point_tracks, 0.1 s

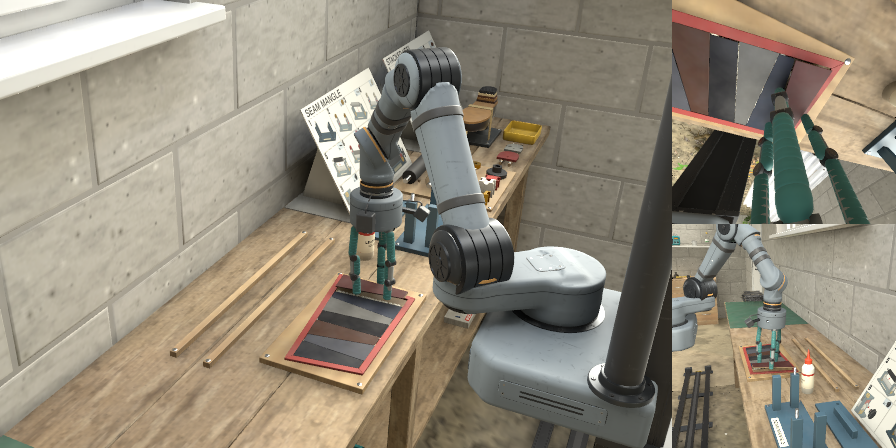R 78 124 1565, 1 92 39, -62 -30 72, 57. Base. Camera 855, 3 -89 -45
0: (374.8, 229.9, 1.518)
1: (386.9, 292.1, 1.538)
2: (361.4, 278.1, 1.593)
base: (0.000, 0.000, 0.000)

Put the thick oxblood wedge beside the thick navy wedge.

0: (374.3, 233.2, 1.521)
1: (385.2, 294.8, 1.542)
2: (361.9, 281.7, 1.594)
